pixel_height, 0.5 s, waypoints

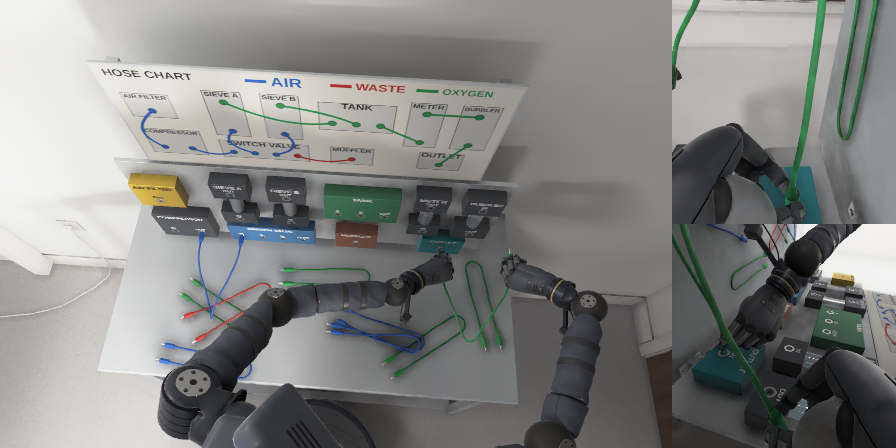R 439 1189 443, -5 53 85, -100 0 -6, 2, tips 15 35 124, 16 58 126, 7 45 63, -10 43 55, -22 42 50. L 295 1343 506, 24 59 77, -96 24 11, 2, tips 17 -33 124, 16 -56 125, 7 -45 63, -10 -43 56, -22 -41 51. Base. Camera 1442, 0 91 42, 100 1 0

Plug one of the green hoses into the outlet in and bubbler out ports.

R510260253500500500498t502515495i502486495m500500500r499500500l500500500 L437254096507506500498t501472488i505529485m500500500r500500500l500500500 B500500500
